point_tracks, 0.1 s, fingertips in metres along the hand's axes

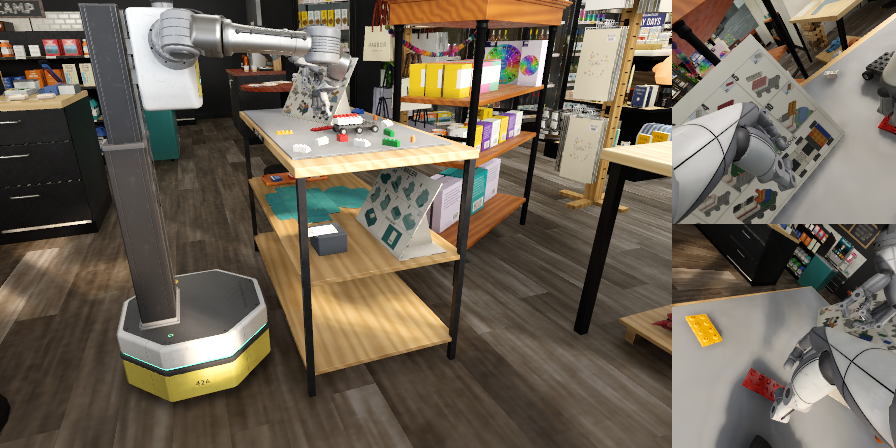R -58 -429 1719, 2 93 38, -59 -29 76, 18, tips 16 27 122, 17 75 123, 7 47 80, -11 44 71. L -103 -580 1874, 2 93 38, -95 14 -29, 5, tips 17 -35 122, 18 -66 124, 7 -47 80, -11 -43 71. Base. Camera 1167, -2 -92 -38
0: (319.4, 84.6, 1.674)
1: (323.1, 116.5, 1.705)
2: (317.8, 115.5, 1.733)
3 thumb: (0.016, 0.027, 0.122)
4 index: (0.017, 0.075, 0.123)
5 middle: (0.007, 0.047, 0.080)
6 ring: (-0.011, 0.044, 0.071)
10: (310.4, 61.1, 1.829)
11: (308.7, 90.5, 1.870)
12: (314.3, 90.3, 1.878)
13 thumb: (0.017, -0.035, 0.122)
14 index: (0.018, -0.066, 0.124)
15 middle: (0.007, -0.047, 0.080)
16 ring: (-0.011, -0.043, 0.071)
base: (0.000, 0.000, 0.000)

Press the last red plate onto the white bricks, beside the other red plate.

0: (319.5, 86.8, 1.678)
1: (323.4, 118.5, 1.709)
2: (317.7, 117.5, 1.736)
5 middle: (0.007, 0.047, 0.081)
10: (310.4, 61.1, 1.827)
11: (308.7, 90.6, 1.869)
12: (314.3, 90.3, 1.877)
13 thumb: (0.017, -0.034, 0.122)
14 index: (0.018, -0.066, 0.123)
15 middle: (0.006, -0.047, 0.080)
